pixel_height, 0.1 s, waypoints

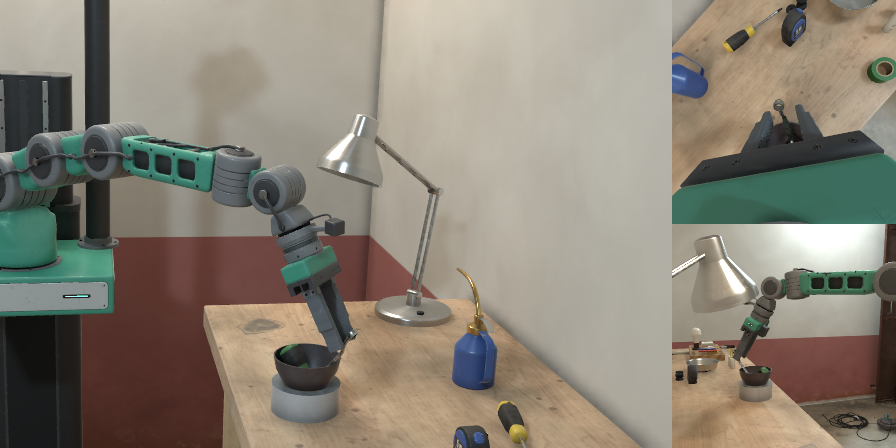R 36 540 1451, 44 88 -18, -38 0 -92, 40. Camera 678, 1 23 97, 100 -5 0

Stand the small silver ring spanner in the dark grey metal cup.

R331304192500500500500
